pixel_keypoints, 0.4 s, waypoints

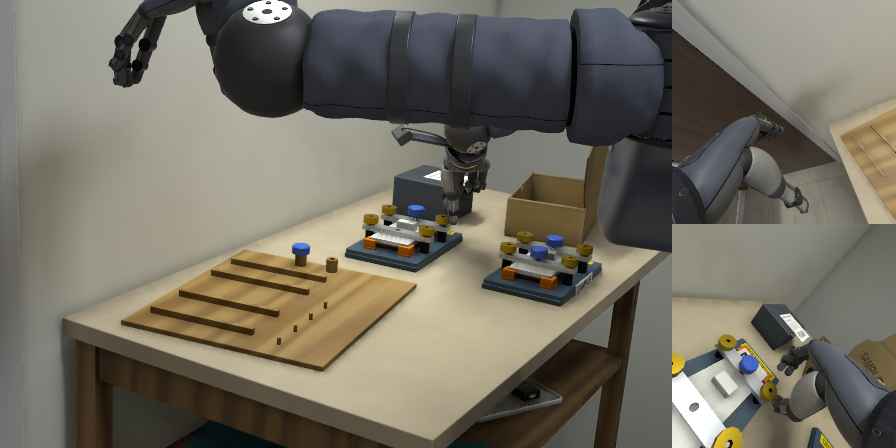R 194 -24 1884, -3 88 48, 13 -47 87, 36, tips 11 22 124, 24 73 125, 7 73 125, -10 40 66, -21 39 59. L -176 -163 1262, -6 96 29, 95 14 -28, 96, tips 15 12 123, 21 -106 124, 4 -106 125, -13 -107 122, -28 -104 102. Base. Camera 578, 6 -96 -29

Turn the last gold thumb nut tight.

R603375509597485507599460509t506497501r500500500l501500500 L346131500 B500500500
